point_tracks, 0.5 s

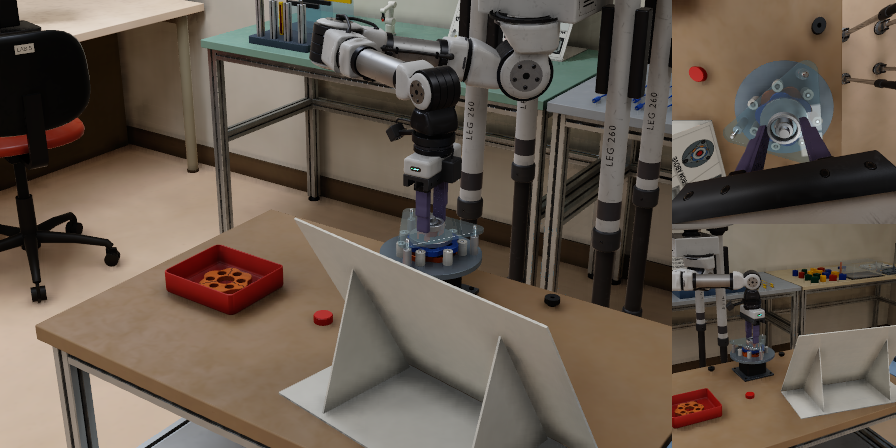R 158 -8 1671, 1 92 40, 56 -34 76, 43. Base. Camera 1591, -1 -92 -40
0: (432.3, 149.9, 1.622)
1: (421.0, 224.9, 1.647)
2: (439.6, 212.1, 1.694)
base: (0.000, 0.000, 0.000)

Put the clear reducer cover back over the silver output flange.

0: (432.0, 157.9, 1.628)
1: (422.4, 231.5, 1.656)
2: (438.0, 220.5, 1.696)
